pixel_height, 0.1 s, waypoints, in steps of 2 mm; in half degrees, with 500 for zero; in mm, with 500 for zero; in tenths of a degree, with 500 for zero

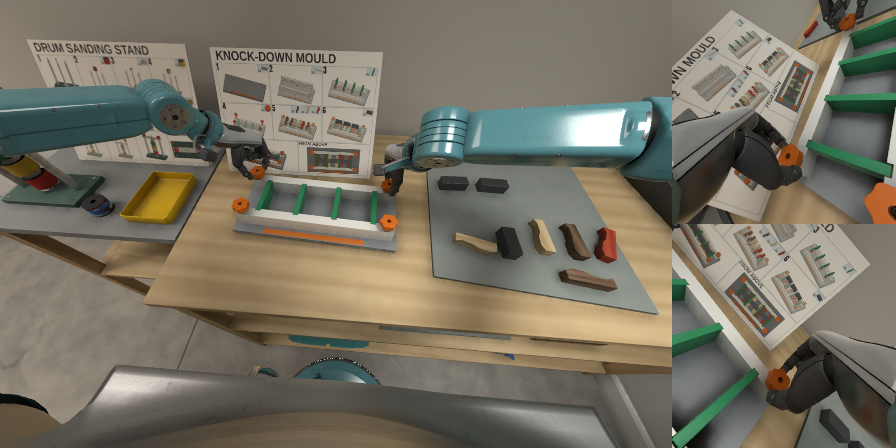R 130 391 385, 0 100 0, -8 0 100, 17, tips 14 25 124, 14 69 125, 6 45 63. L -200 390 434, 0 100 0, -65 -1 -76, 17, tips 16 -25 124, 15 -69 125, 6 -45 63. Base. Camera 1289, 0 82 57, 100 0 0

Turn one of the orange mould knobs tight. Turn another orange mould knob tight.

R389183449500578499485t504520495i503481494m500500500 L256169450500577500485t502471490i505529490m500501500 B500500500
